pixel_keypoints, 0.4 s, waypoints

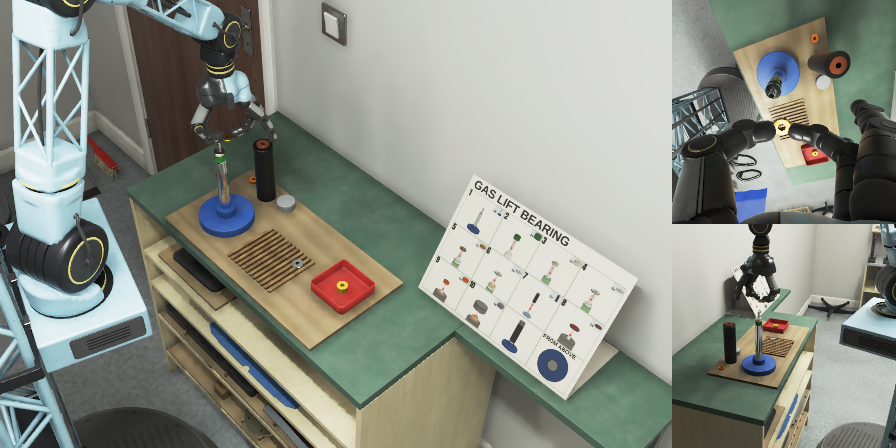R -243 -197 1907, 1 72 69, 93 -26 26, 15, tips 0 -22 158, 30 95 176, 0 15 160, -30 94 176. Camera 2269, 0 -72 -69

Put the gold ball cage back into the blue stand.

R377289505377356506386353503t500505498i500500500m500492496r500500500
